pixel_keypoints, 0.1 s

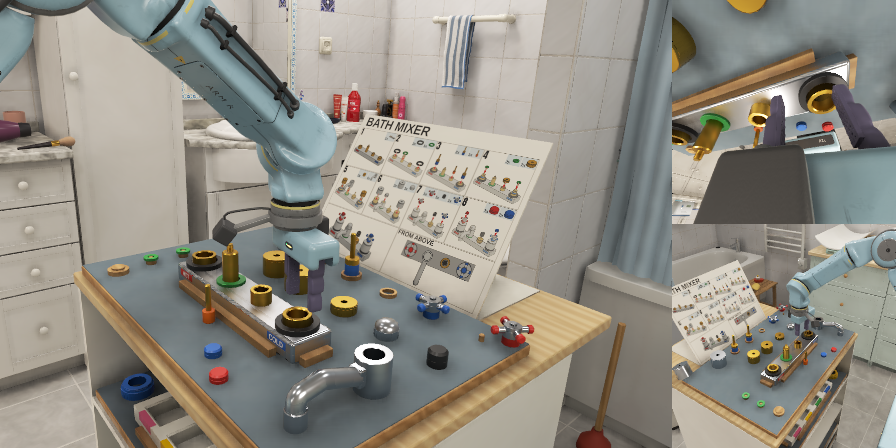R -56 83 706, -3 95 31, 54 28 -80, 48. Base. Camera 1179, 4 -95 -30

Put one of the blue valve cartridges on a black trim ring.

R474437552466551538482567568 B500500500
